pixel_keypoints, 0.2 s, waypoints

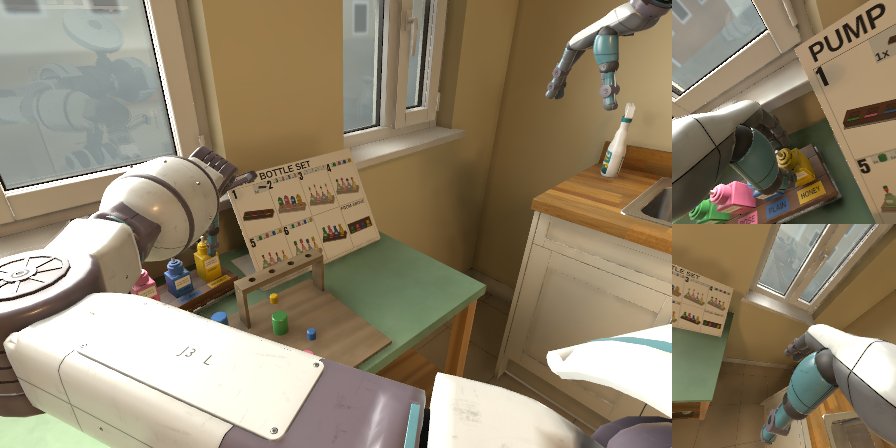R 501 -263 780, 2 89 46, -24 -44 86, 119, tips 21 -14 152, 30 130 154, 6 130 155. L -325 50 932, -1 87 49, 77 31 -55, 43, tips 21 -26 153, 34 -90 154, 9 -90 155. Base. Camera 1455, -2 -89 -46

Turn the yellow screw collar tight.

R759210501771316501717300501 L361462504381532512355525490t500500500i500500500m500500500 B500499500
